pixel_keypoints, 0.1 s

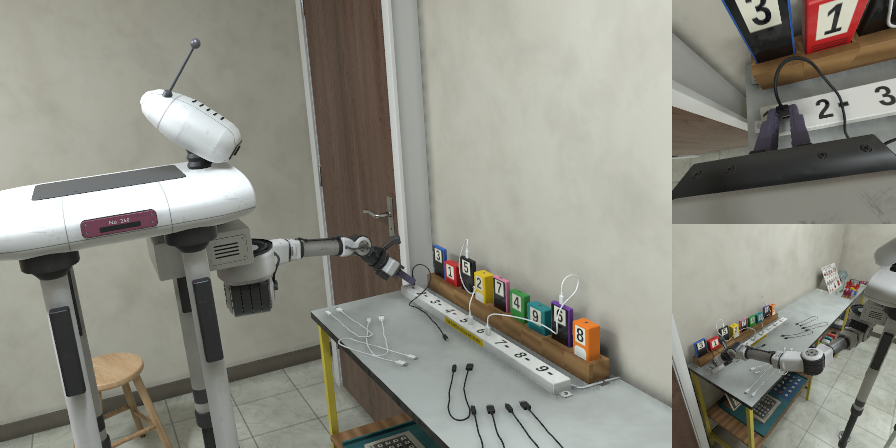R 238 180 2212, 76 51 41, 36 21 -91, 16. Base. Camera 822, -10 -96 -26

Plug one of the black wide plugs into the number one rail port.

R545558501571583498574586504 B500500500
